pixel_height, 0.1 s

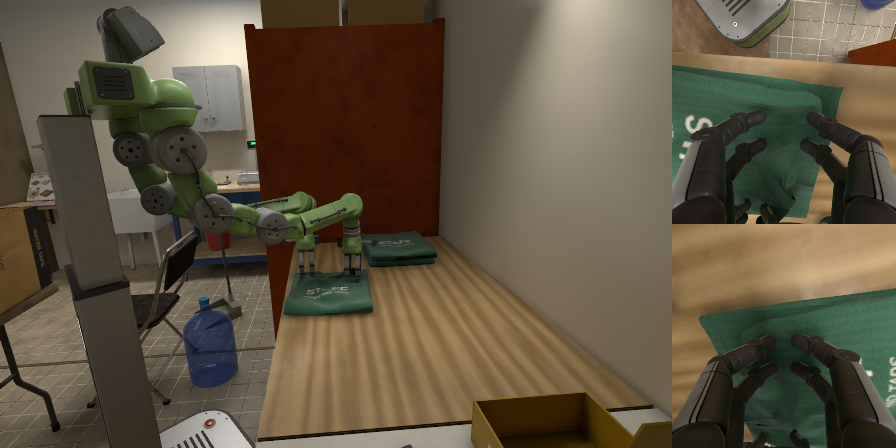R 41 488 1177, 1 100 8, -14 8 -99, 14, tips 18 -15 147, 18 15 147, -18 15 147, -18 -15 147. L -128 485 1210, 0 100 3, -9 -3 100, 43, tips 18 32 145, 18 -28 145, -18 -28 145, -18 28 145. Base. Camera 533, -1 25 97, 100 5 0

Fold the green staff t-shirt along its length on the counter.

R352275035500500500499t500500500i500501500m500500500r500500500 L307271041500501499508t500502501i500495501m500494501r500506501 B500500500
